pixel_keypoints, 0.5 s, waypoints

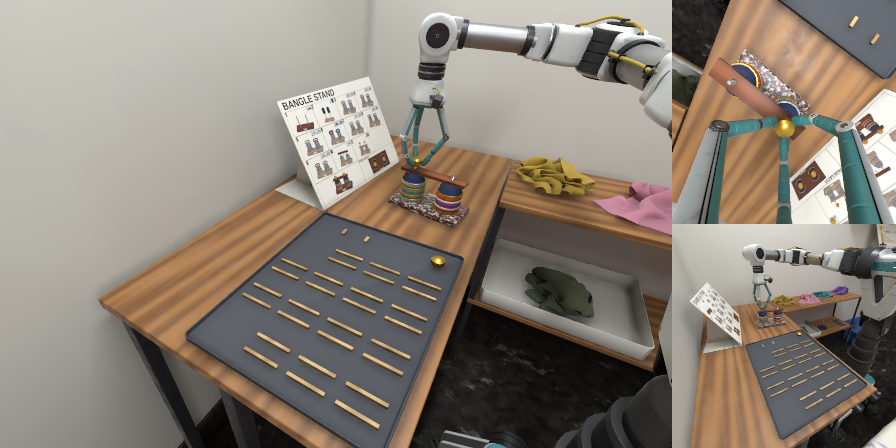R 214 -168 881, -1 83 56, -88 -28 39, 24, tips 0 -17 199, 16 9 199, -16 9 199. Camera 485, 1 -83 -56

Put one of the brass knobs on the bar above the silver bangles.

R587338503585407506575404500t500508497i488494496m514492495
